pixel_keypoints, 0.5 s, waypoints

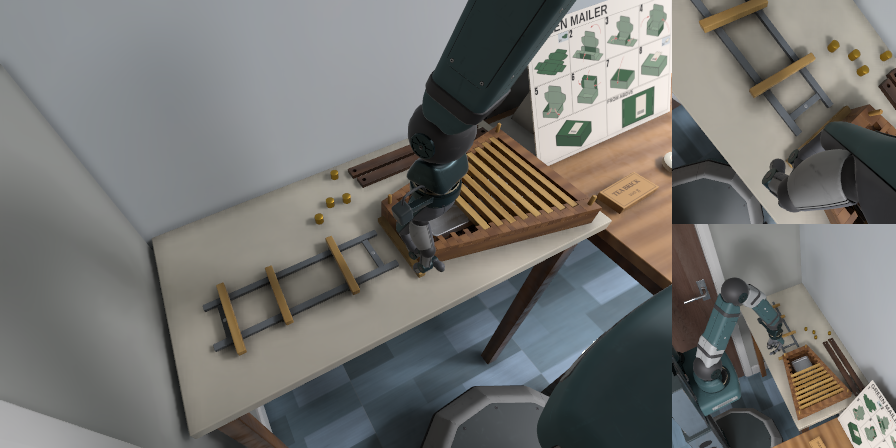R 154 71 583, 43 87 25, -37 -8 92, 0, tips 34 62 107, 20 42 64, 5 48 119. Base. Camera 594, -9 -63 -78

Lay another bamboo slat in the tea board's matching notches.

R570505564604605535597602536t500501500i500499500 B500500501
